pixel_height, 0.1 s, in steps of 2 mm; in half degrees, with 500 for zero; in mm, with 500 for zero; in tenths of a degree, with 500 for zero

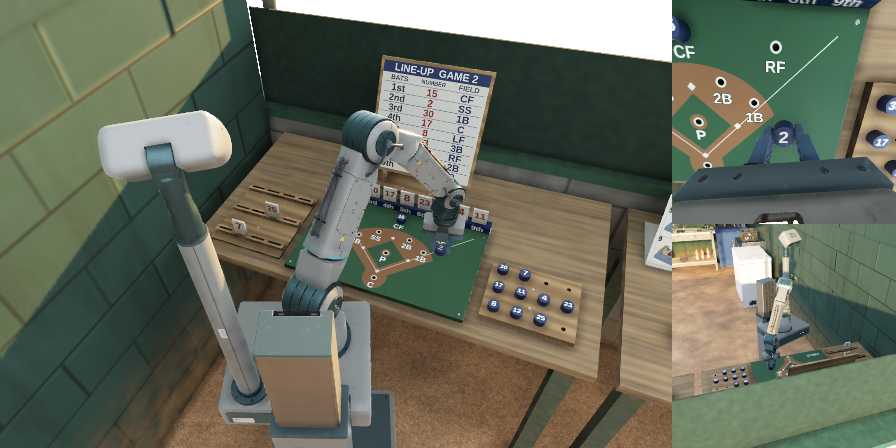R 249 1104 966, 1 100 0, 96 -1 -27, 30. Base. Camera 1990, -4 71 70, 100 5 0

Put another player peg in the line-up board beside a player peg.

R423239443500500500471 B500500500
